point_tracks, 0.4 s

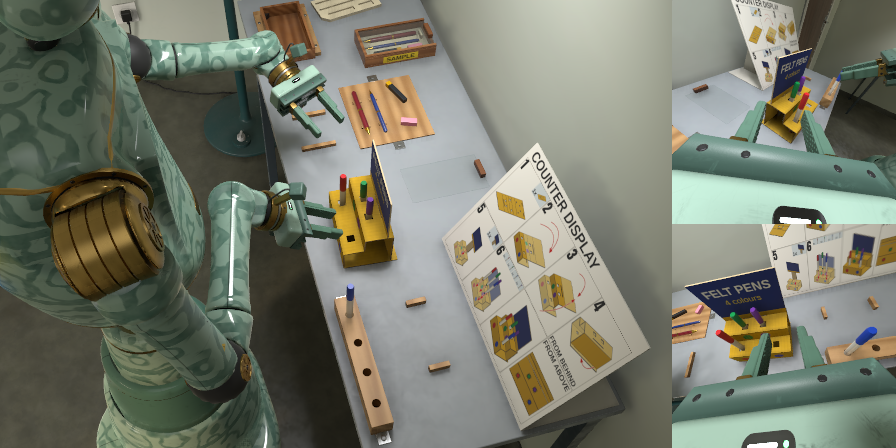R -8 -1 1328, 79 15 60, 27 79 -55, 36. L -18 -204 1476, 63 74 -21, -76 54 -37, 50. Base. Camera 1268, 0 -57 -82
0: (275.5, 212.1, 1.256)
1: (326.5, 210.4, 1.343)
2: (334.6, 234.8, 1.312)
10: (289.7, 81.4, 1.501)
11: (313.1, 131.5, 1.463)
12: (339.4, 114.5, 1.489)
base: (0.000, 0.000, 0.000)

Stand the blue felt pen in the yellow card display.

0: (273.0, 251.8, 1.211)
1: (331.9, 257.7, 1.284)
2: (332.9, 285.3, 1.252)
10: (289.6, 81.4, 1.501)
11: (313.0, 131.5, 1.463)
12: (339.3, 114.5, 1.489)
